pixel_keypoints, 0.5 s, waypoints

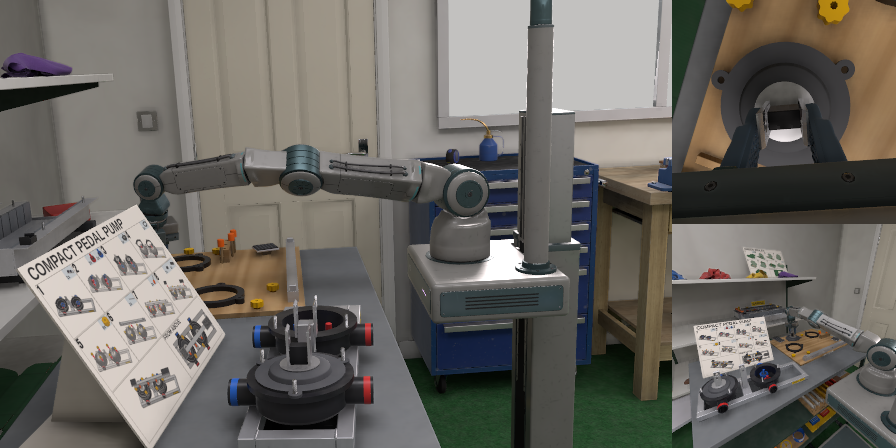R -449 104 1733, -9 90 43, 86 -15 50, 36. Base. Camera 1399, -4 -97 -22

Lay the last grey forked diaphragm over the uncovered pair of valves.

R322426470320498470327496463 B500500500
